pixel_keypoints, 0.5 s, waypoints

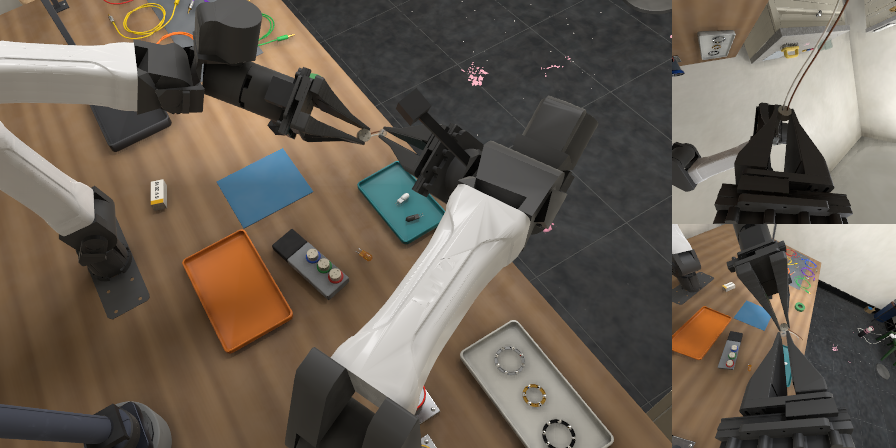R 62 -100 686, -52 -35 78, 50 -87 -6, 8. L 30 -116 775, 93 36 -2, 36 -93 -2, 16. Camera 796, -12 -54 -83

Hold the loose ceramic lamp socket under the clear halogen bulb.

R623411500547381500558355500 L443314495534343487525378490
